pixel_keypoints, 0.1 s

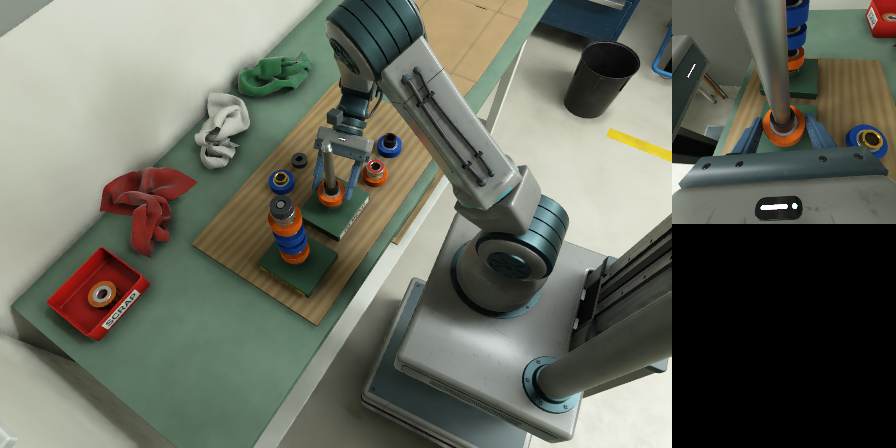R -8 -73 946, -26 94 21, -92 -30 23, 62. Base. Camera 1693, -6 -49 -87

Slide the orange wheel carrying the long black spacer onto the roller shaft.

R510363500518457497473437503 B500500500
